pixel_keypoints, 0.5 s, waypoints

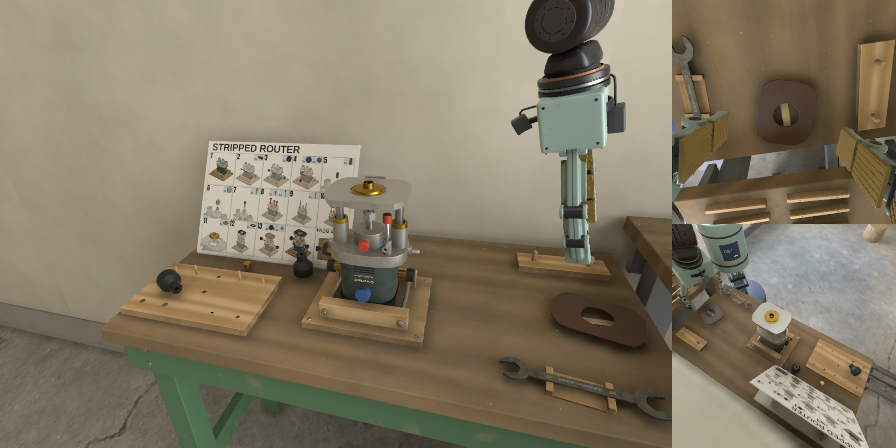R 414 14 650, 29 88 37, 54 -47 70, 128. Base. Camera 1276, -6 -89 -45

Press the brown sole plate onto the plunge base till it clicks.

R749508588758632568763569557 B500500500
